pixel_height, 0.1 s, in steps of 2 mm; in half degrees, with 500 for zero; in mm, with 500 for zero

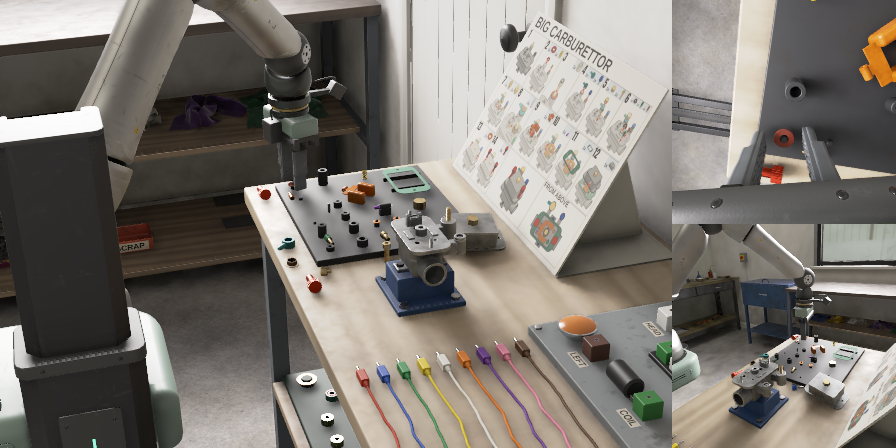R -99 770 1748, 0 100 0, 51 0 -86, 36. Camera 1649, -2 44 90, 100 3 0

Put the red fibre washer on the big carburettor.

R293178440500500500497
